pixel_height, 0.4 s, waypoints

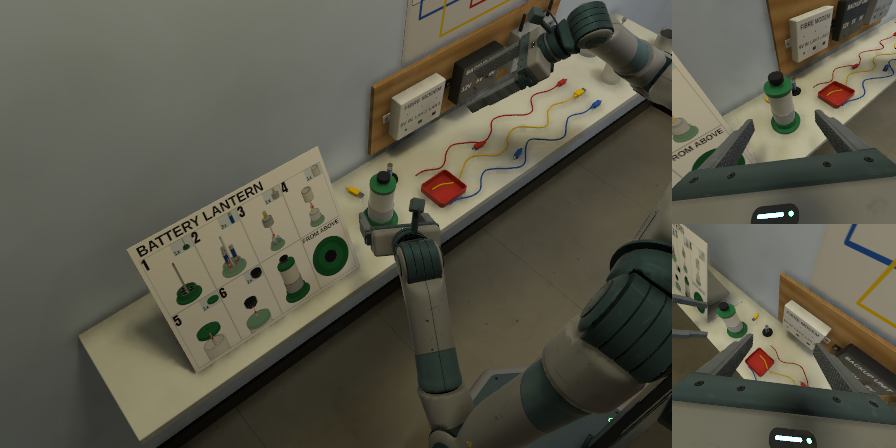R 308 854 1030, -68 72 16, 26 3 97, 113. L 115 1006 790, -11 56 82, 99 2 12, 113. Base. Camera 1123, 0 79 61, 100 0 0

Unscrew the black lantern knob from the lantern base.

R433118232487514470478 L390221096498496498500 B500500500
